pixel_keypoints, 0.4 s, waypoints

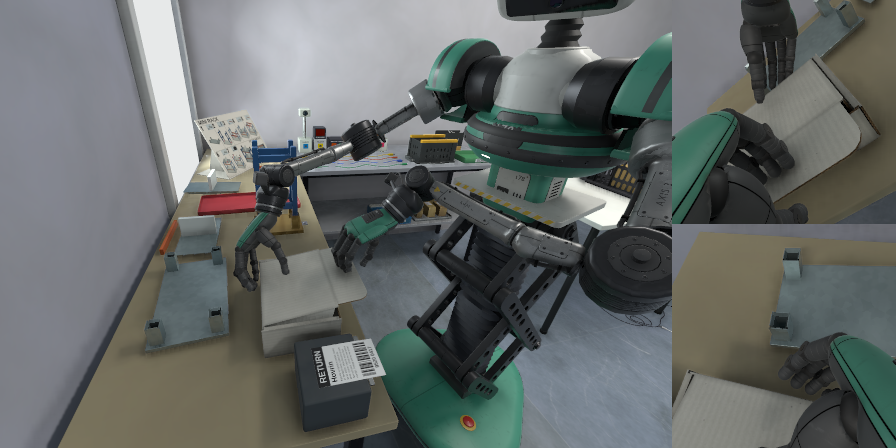R -144 111 634, 42 90 -11, -90 43 0, 64, tips 15 8 125, 21 87 126, 4 87 126, -12 87 122, -26 84 111. L 39 82 673, -16 89 43, 96 3 28, 32, tips 15 -24 124, 21 -71 125, 4 -71 125, -12 -70 122, -28 -72 109. Base. Camera 501, 4 -88 -47

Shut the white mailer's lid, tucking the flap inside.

R410501503449565503413591503t500500500i500500500m500500500r500500500l499503499 L527482501526554500507555503t500500500i500501500m500503500r500500500l500500500 B500500500
